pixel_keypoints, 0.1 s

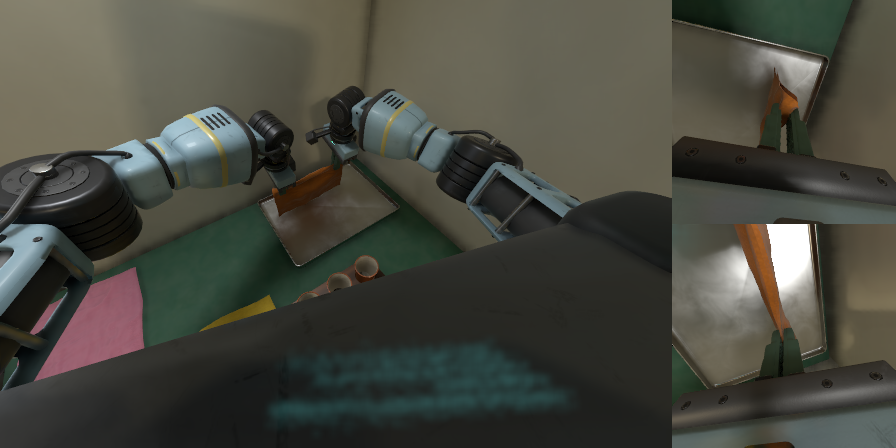R -1 -188 709, -13 40 91, -54 -80 28, 2. L -160 -101 648, -13 39 91, -53 -80 27, 8. Base. Camera 608, 0 -58 -81

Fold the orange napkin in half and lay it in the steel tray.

R505376515503421512497411515 L442416515445449511447457515 B500500500
